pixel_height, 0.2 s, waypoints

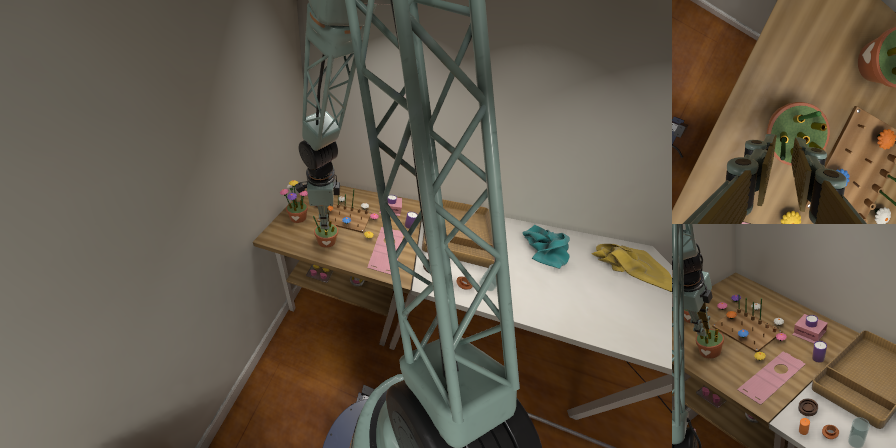R -45 577 706, 2 97 24, 2 -24 97, 22. Base. Head -28 40. Camera 740, 0 64 77, 100 0 0

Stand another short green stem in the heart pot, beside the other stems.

R324217182500500500500 B500500500
